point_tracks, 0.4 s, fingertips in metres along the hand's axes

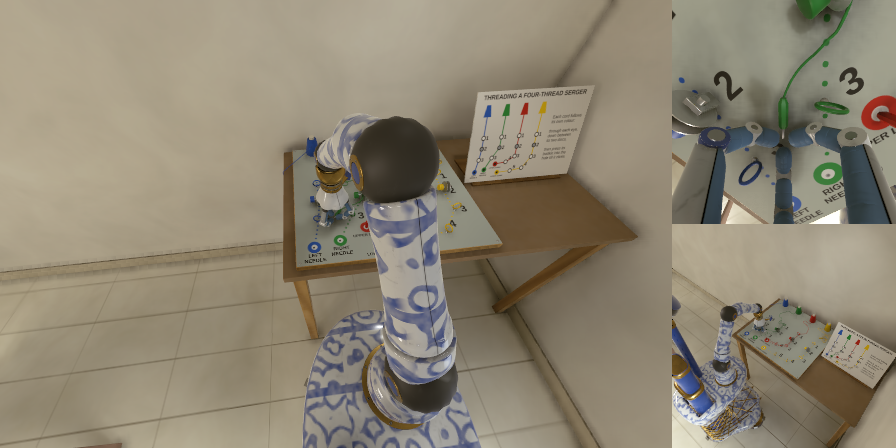R -7 -18 780, 3 57 82, 48 71 -51, 13, tips 0 -14 133, 13 7 133, -13 7 133. Base. Head -6 51. Camera 1386, 0 -62 -78
0: (331.1, 192.1, 0.681)
1: (330.3, 213.9, 0.788)
2: (335.1, 221.0, 0.771)
3 thumb: (0.000, -0.014, 0.133)
4 index: (0.013, 0.007, 0.133)
5 middle: (-0.013, 0.007, 0.133)
base: (0.000, 0.000, 0.000)
head: (-0.113, 0.897)

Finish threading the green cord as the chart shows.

0: (331.2, 194.6, 0.689)
1: (330.4, 215.7, 0.795)
2: (335.3, 222.9, 0.778)
head: (-0.111, 0.897)
